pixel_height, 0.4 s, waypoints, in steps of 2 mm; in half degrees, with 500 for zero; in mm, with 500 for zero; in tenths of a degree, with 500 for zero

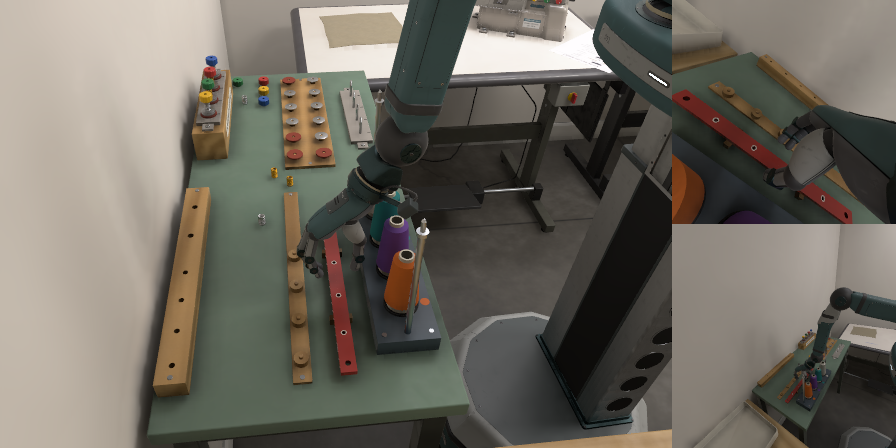R 1 630 597, 8 99 -11, -99 7 -11, 44, tips 15 17 124, 21 76 125, 4 76 125. Base. Camera 1513, 0 67 74, 100 0 0

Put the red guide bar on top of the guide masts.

R335277427500500500499t500500500i500500501m500499500 B500500500
